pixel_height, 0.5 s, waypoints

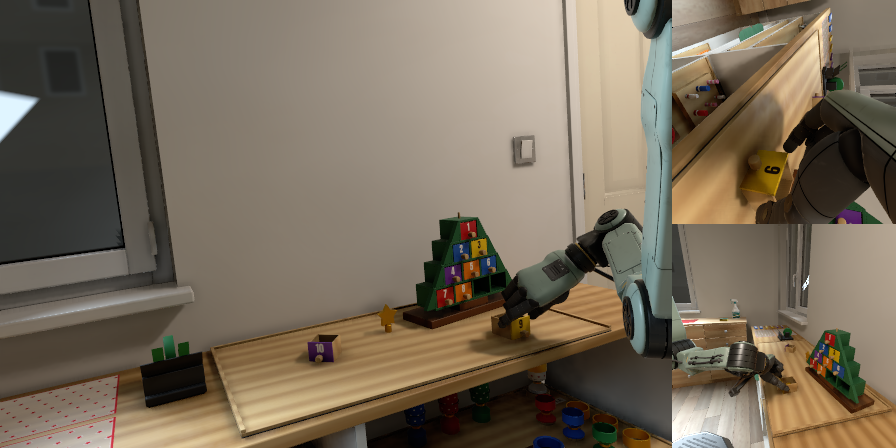R 362 340 973, -30 72 62, -90 0 -43, 45, tips 19 13 149, 20 101 150, 8 52 89, -13 48 79. Base. Camera 391, -1 10 99, 100 10 0

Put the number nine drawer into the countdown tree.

R519320043500500500497t500504499i500497500m500501500r500500500 B500500500
